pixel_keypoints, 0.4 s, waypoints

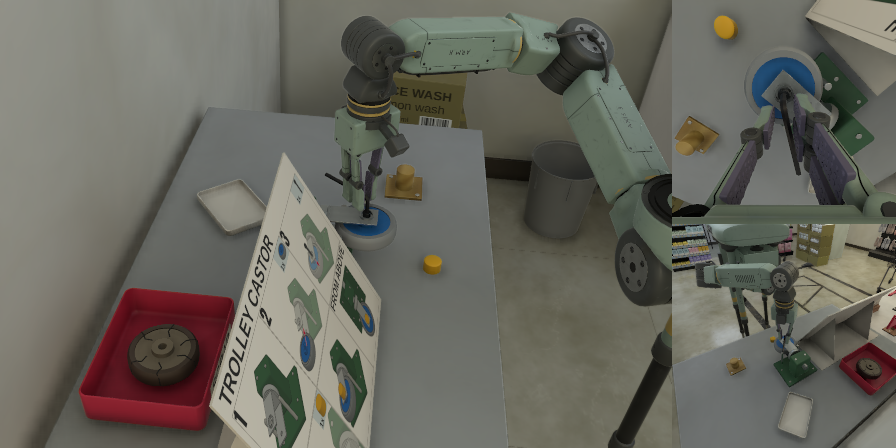R 41 -52 1165, -4 78 63, -82 33 -46, 20. Base. Camera 1653, 3 -77 -63

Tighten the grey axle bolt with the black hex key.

R540352502540451491528447511 B500500500
